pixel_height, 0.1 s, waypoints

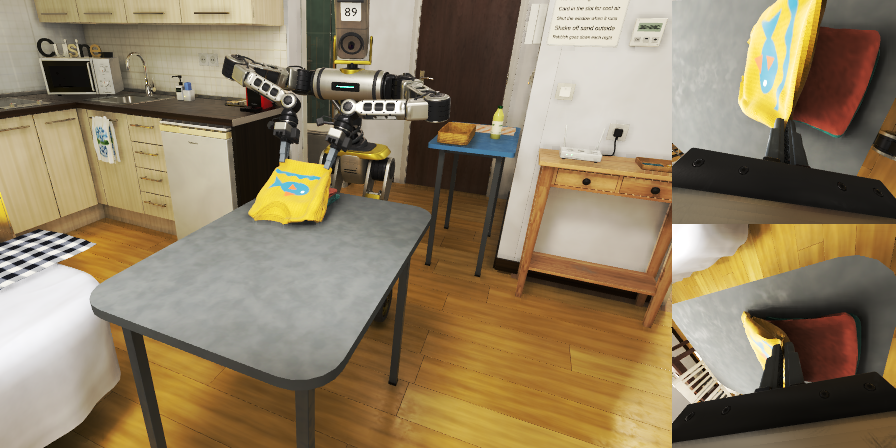R -181 400 1445, -11 88 -47, 37 47 80, 5. L -20 401 1377, -36 87 -35, 31 46 83, 3. Base. Camera 545, 1 41 91, 100 -2 0

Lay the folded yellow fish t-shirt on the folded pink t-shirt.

R284161131499500500495 L329168129499500500497 B500500501
